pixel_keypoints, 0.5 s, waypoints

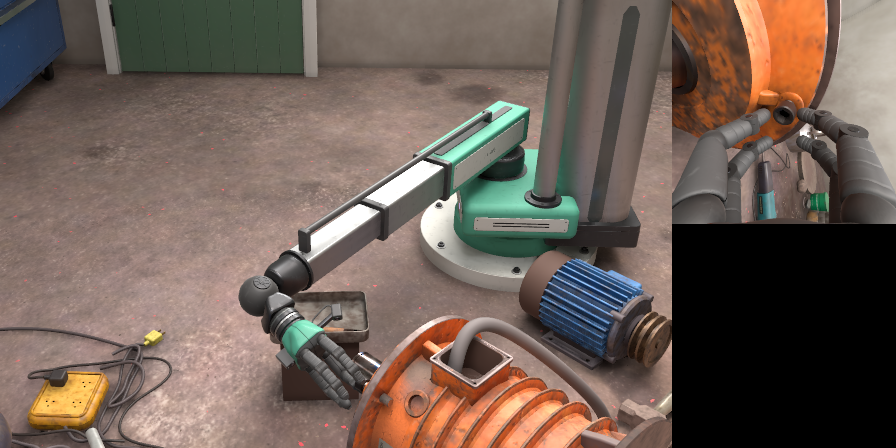R 25 274 1317, 66 59 -46, -12 -53 -84, 29, tips 18 -22 146, 18 23 147, -18 22 147, -18 -22 147. Camera 1184, -1 -86 -51

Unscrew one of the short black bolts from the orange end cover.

R470675502520749501512746506t500508500i500498499m500492500r500508500
